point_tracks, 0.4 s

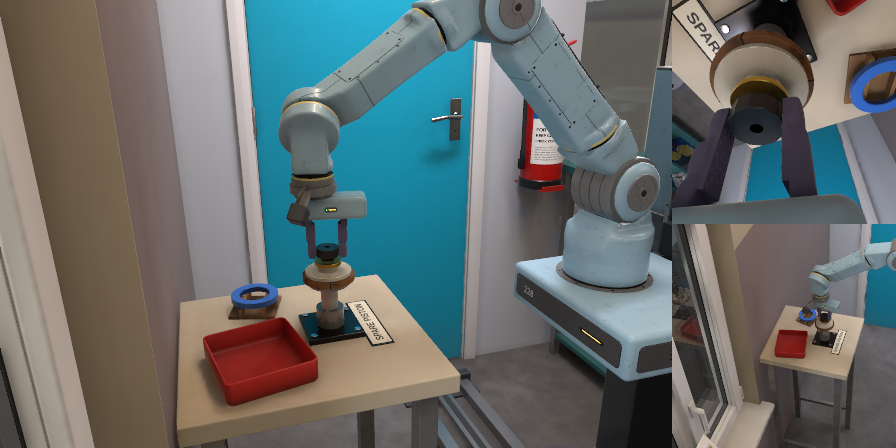R -31 39 840, 3 95 31, -100 4 -2, 35. Camera 442, -4 -95 -32
0: (311.4, 172.4, 0.803)
1: (332.8, 247.8, 0.841)
2: (297.4, 249.3, 0.840)

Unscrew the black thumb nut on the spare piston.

0: (317.1, 174.5, 0.789)
1: (328.8, 246.7, 0.845)
2: (311.5, 256.7, 0.809)
